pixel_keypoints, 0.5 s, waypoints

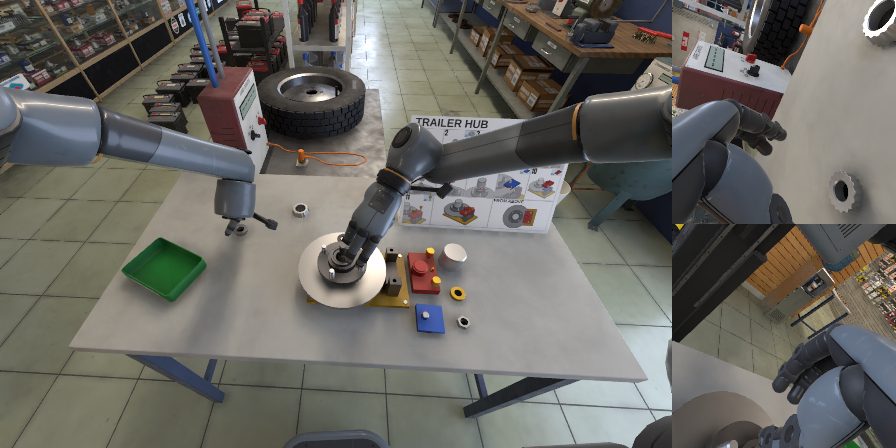R 51 56 557, -28 69 67, -48 50 -72, 32, tips 17 23 124, 26 71 124, 6 71 125, -13 40 66. L -269 -29 744, -50 49 72, -6 80 -59, 96, tips 17 12 122, 29 -106 123, 6 -104 125, -13 -40 67. Head -2 49. Camera 1480, 0 -66 -75

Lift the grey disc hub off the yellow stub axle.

R549476500531529504518553496t500500500i500500500m500500500r500500500 L416419450414495456400459422t500482502i499518502m500512500r500500500
